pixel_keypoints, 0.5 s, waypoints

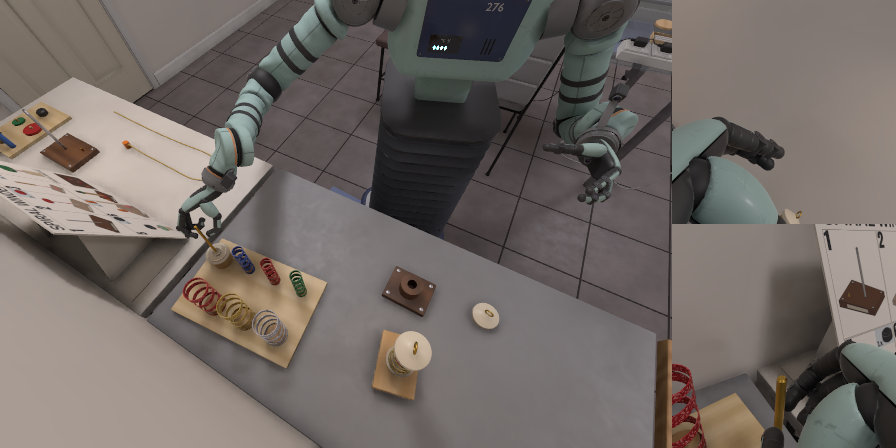R -281 30 636, 9 94 31, -99 11 -3, 8, tips 15 25 91, 15 54 92, 6 37 62. L 367 -86 473, -97 14 -22, -24 -82 52, 81, tips 13 10 103, 18 -89 104, 3 -89 105. Camera 681, -3 -52 -85

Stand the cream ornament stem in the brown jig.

R354437499372519499362521499t500505500i501491500m500500500 L787406500711384500751454500
